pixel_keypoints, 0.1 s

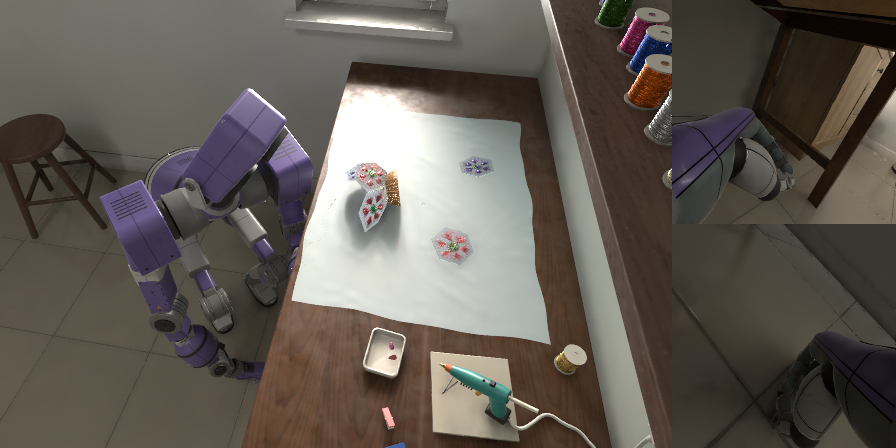R -286 564 1599, 2 68 73, 99 -14 10, 0, tips 18 36 107, 19 55 108, 6 43 74, -10 40 66. L -68 442 1220, -43 90 -4, -80 -36 48, 0, tips 14 -42 123, 18 -53 125, 6 -44 68, -10 -41 60. Camera 1590, -1 -63 -78

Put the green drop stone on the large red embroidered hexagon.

R415706501418729500423727501t500502498i500497498m500500497r500500497 L494676500t500497499i501502499m500500500r500500500
